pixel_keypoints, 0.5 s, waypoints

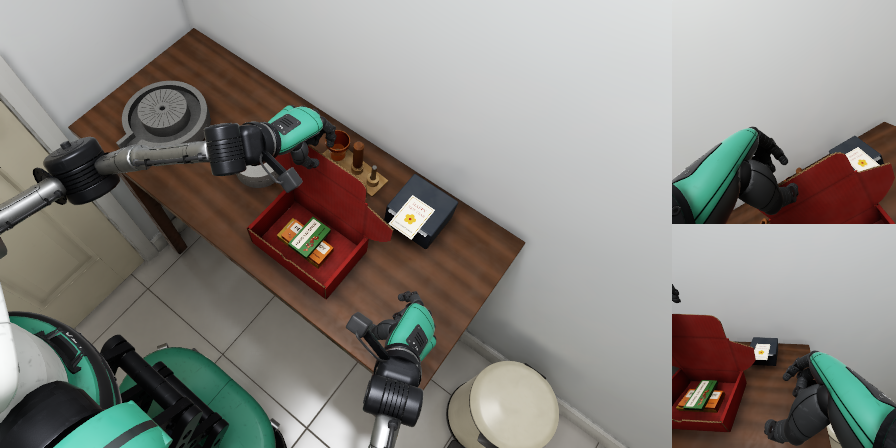R 86 147 860, -33 -5 94, 80 -54 25, 40, tips 15 9 125, 15 85 126, 6 44 74, -10 40 66, -22 39 60. L -25 -128 900, 30 28 91, -60 80 -4, 17, tips 15 -24 124, 15 -69 126, 6 -43 75, -10 -40 66, -21 -39 60. Base. Camera 1882, 0 -44 -90

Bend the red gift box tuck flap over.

R583654500534644499564612501t500500500i500500500m500500500r500500500l500500500 L466363544485414539493398539t500493499i500508499m500500499r500500500l500500499
